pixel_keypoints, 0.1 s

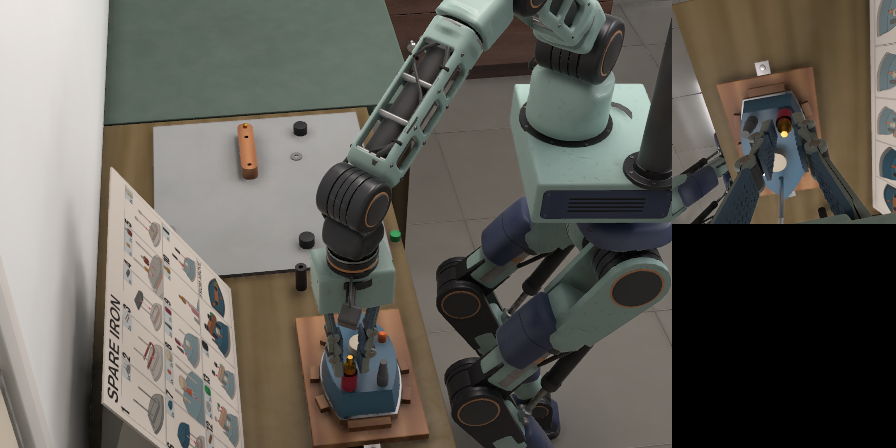R 19 179 1437, -1 75 67, -98 14 -16, 22. Base. Camera 1988, 1 -75 -66

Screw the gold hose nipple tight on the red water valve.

R515604500528695500498702500 B500500500
